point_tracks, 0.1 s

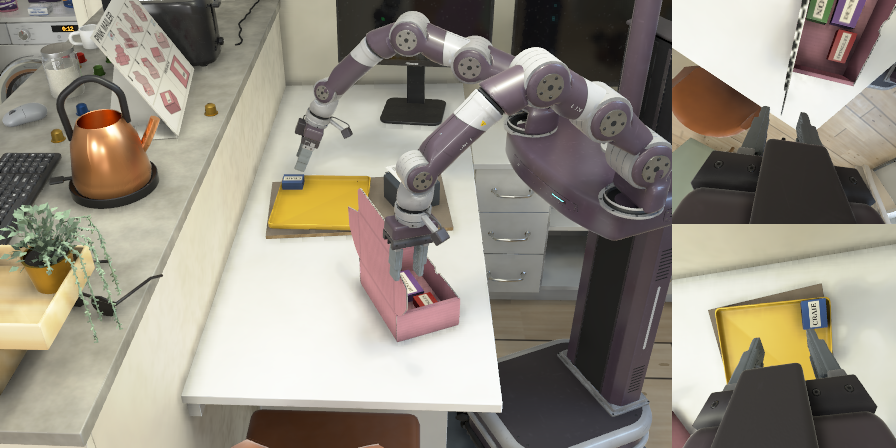R -95 -177 2112, -34 77 53, 3 -56 83, 62. L 141 92 1525, -3 84 54, 94 -16 31, 40. Base. Camera 1164, -5 -83 -56
0: (314.8, 122.4, 2.048)
1: (299.5, 166.4, 2.078)
2: (301.5, 151.8, 2.146)
10: (410.7, 218.3, 1.460)
11: (419.2, 266.3, 1.534)
12: (391.8, 271.9, 1.515)
base: (0.000, 0.000, 0.000)

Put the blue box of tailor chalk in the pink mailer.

0: (304.6, 120.0, 2.094)
1: (288.3, 162.4, 2.125)
2: (291.8, 148.2, 2.193)
10: (410.7, 218.5, 1.460)
11: (419.2, 266.5, 1.534)
12: (391.8, 272.0, 1.515)
